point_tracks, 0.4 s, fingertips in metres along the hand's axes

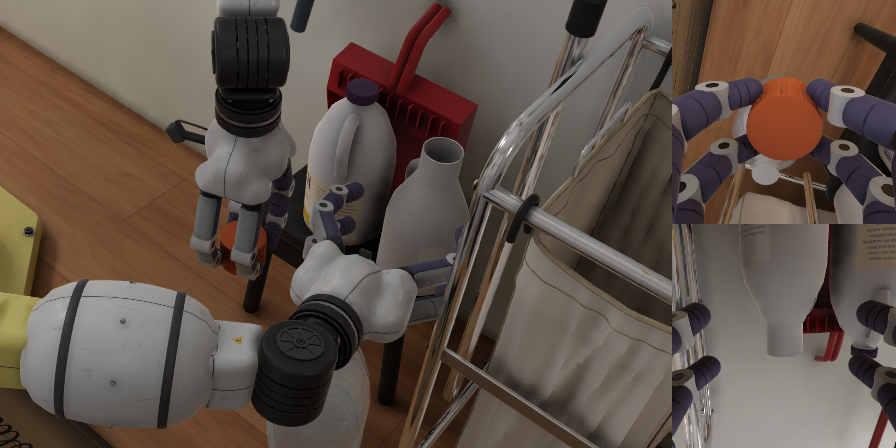R 92 12 1130, 41 -44 80, -89 -37 25, 139, tips 30 -82 235, 29 82 235, -29 82 235, -29 -82 235. L -137 30 1204, -10 70 71, 31 -65 69, 39, tips 30 33 234, 29 -32 234, -29 -30 234, -29 31 234. Camera 1308, 10 -70 -71
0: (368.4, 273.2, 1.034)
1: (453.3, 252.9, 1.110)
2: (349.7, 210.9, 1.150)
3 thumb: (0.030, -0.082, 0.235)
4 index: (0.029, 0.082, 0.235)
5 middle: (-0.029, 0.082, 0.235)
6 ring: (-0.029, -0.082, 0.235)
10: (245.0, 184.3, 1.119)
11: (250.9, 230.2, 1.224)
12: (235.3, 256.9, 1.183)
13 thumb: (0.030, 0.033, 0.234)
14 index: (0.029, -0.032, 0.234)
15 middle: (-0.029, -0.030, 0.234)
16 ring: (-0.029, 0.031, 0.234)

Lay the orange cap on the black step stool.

0: (372.2, 250.9, 1.006)
1: (458.7, 232.0, 1.083)
2: (352.3, 189.8, 1.123)
10: (244.7, 184.0, 1.119)
11: (249.1, 233.5, 1.219)
12: (237.3, 253.5, 1.188)
13 thumb: (0.030, 0.014, 0.227)
14 index: (0.030, -0.004, 0.224)
15 middle: (-0.028, -0.003, 0.224)
16 ring: (-0.028, 0.004, 0.224)
